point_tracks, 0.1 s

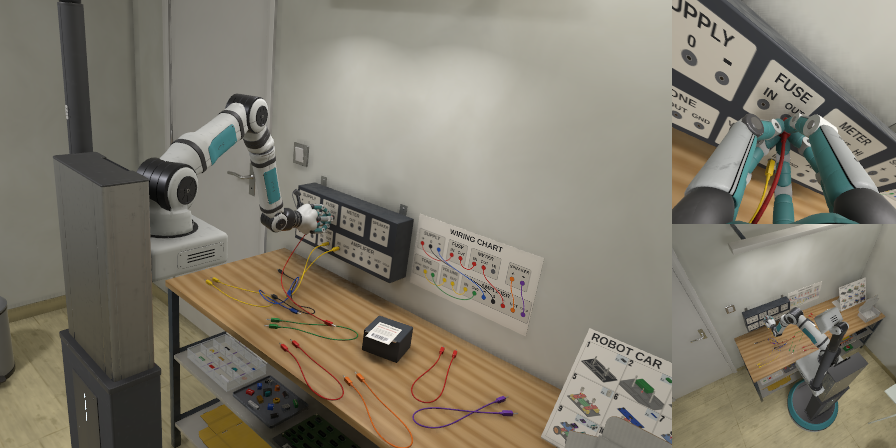R -34 -19 1979, 68 -2 73, 60 58 -55, 6, tips 0 -11 146, 11 -4 146, 6 9 146, -8 8 145, -11 -3 146. Base. Camera 1688, 9 -94 -34
0: (301.8, 218.1, 1.891)
1: (323.6, 215.7, 1.986)
2: (327.8, 219.8, 1.972)
3: (0.000, -0.011, 0.146)
4: (0.011, -0.004, 0.146)
5: (0.006, 0.009, 0.146)
6: (-0.008, 0.008, 0.145)
7: (-0.011, -0.003, 0.146)
base: (0.000, 0.000, 0.000)

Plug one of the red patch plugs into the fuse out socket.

0: (304.8, 217.4, 1.900)
1: (324.2, 213.0, 2.002)
2: (332.8, 221.3, 1.973)
3: (0.000, 0.017, 0.124)
4: (-0.026, 0.008, 0.110)
5: (-0.017, -0.024, 0.109)
6: (0.016, -0.021, 0.112)
7: (0.027, 0.007, 0.111)
